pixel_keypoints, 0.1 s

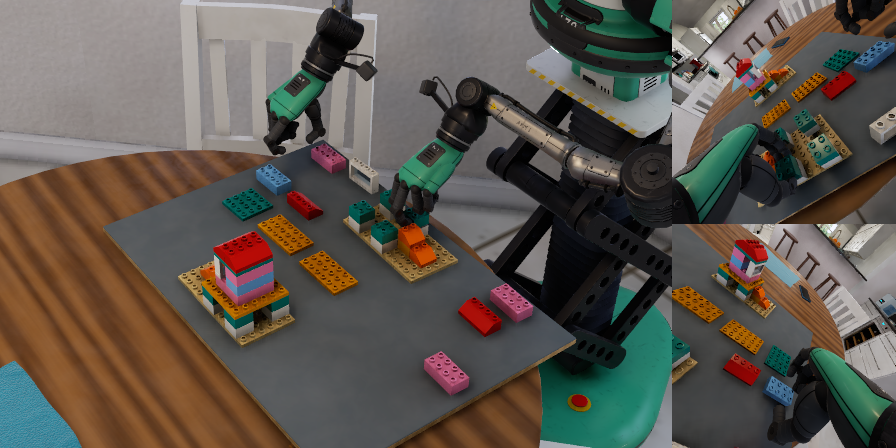R -70 -129 1897, -1 78 62, -81 36 -47, 28, tips 16 17 107, 16 76 108, 7 44 74, -10 40 66, -22 39 60. L 131 -19 1809, -1 79 62, 81 -35 47, 26, tips 14 -26 124, 23 -67 125, 6 -68 125, -10 -43 56, -22 -42 51. Base. Camera 1162, 1 -79 -62

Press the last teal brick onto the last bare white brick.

R456316489467399489447410490t500501500i500498500m500500500r500500500l500500500 L581394499584479497569488501t503486497i500507498m500507497r500500500l501501501 B500500500
